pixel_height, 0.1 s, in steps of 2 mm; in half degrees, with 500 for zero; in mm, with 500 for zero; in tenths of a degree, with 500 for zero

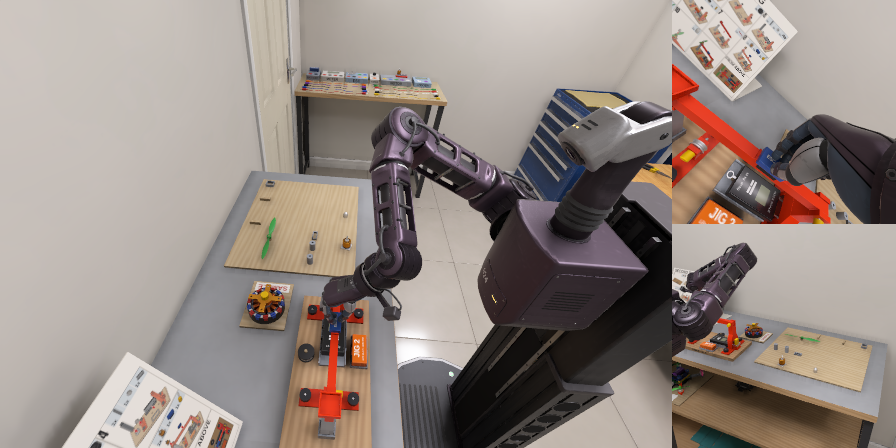R 27 576 354, -1 100 0, -100 -1 8, 2, tips 13 31 105, 20 46 105, 5 46 105, -9 33 55, -18 33 50. Base. Camera 1614, 3 66 75, 100 -4 0

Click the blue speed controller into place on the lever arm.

R336317518500500500502t500500500i500502500m500502500r500500500l500500500
